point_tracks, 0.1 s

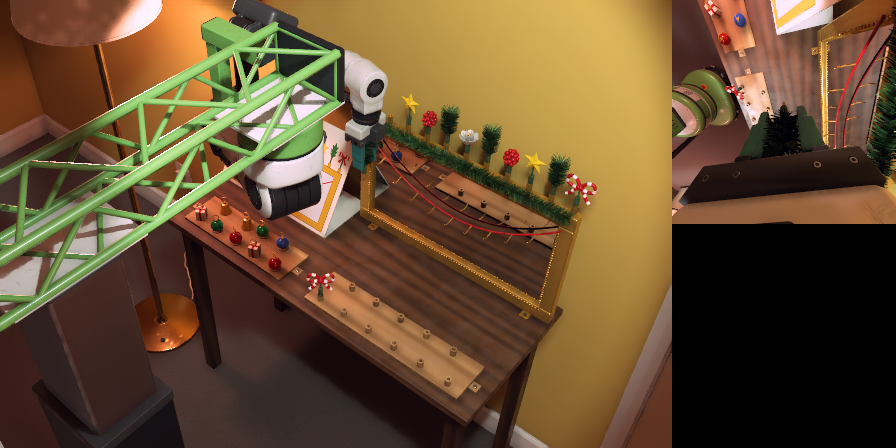R 69 -156 1898, 0 73 68, 66 -51 55, 36. Base. Camera 1545, 0 -73 -69
0: (364.9, 118.0, 1.816)
1: (356.2, 164.2, 1.883)
2: (370.9, 153.3, 1.913)
base: (0.000, 0.000, 0.000)

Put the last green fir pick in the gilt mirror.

0: (368.7, 89.9, 1.802)
1: (360.8, 136.6, 1.871)
2: (373.6, 127.6, 1.897)
